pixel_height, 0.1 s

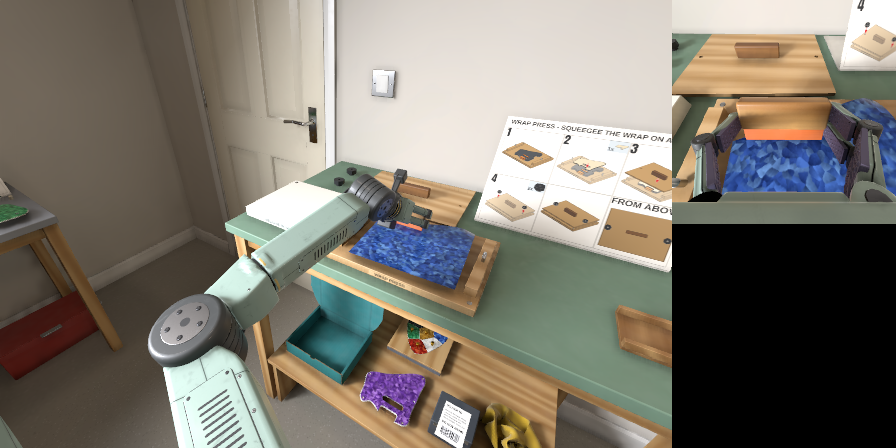R 180 392 695, 47 54 70, 83 0 -55, 99. Base. Head 34 31. Camera 457, 0 52 85, 100 0 0

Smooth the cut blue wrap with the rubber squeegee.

R404216060500500501490 B500500500
